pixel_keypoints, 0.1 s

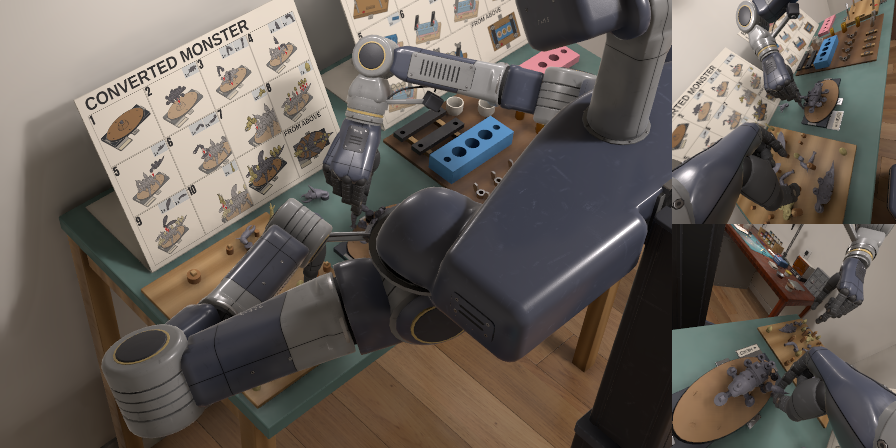R 37 -32 1775, -1 73 69, -34 64 -68, 0, tips 15 37 124, 16 58 125, 6 45 63, -10 42 56, -22 42 51. L -38 68 1597, -1 68 73, 3 73 -68, 27, tips 14 -17 125, 15 -76 126, 7 -43 74, -10 -40 66, -21 -39 59. Base. Camera 1345, 1 -68 -73

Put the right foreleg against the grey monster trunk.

R524385501t501509497i501491497m500499500r500500500l500500500 L472484500473590499473549501t500499500i500500500m500500500r500500499l500500500 B500500500
